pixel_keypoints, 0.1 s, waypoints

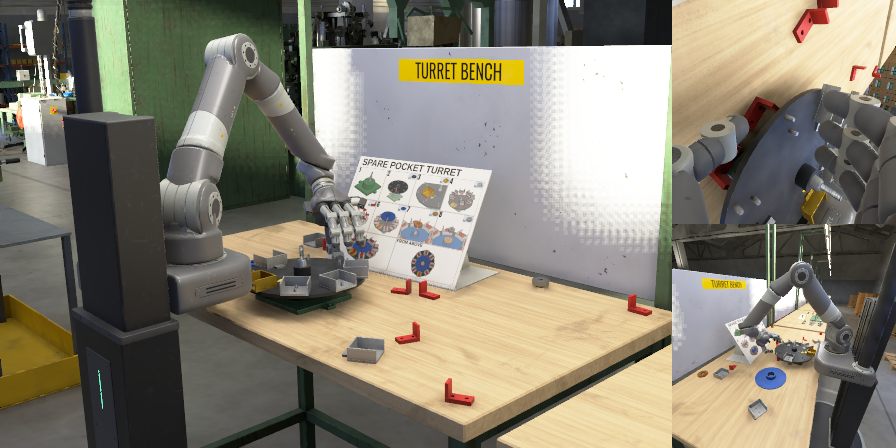R 18 62 1939, 26 79 -55, 18 -60 -78, 66, tips 0 -46 176, 30 43 178, 0 44 178, -30 44 178. Base. Camera 1450, -3 -97 -23

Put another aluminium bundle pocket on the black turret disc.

R492482501501552499508525502t500500500i500500499m500500500r500500500 B500500500
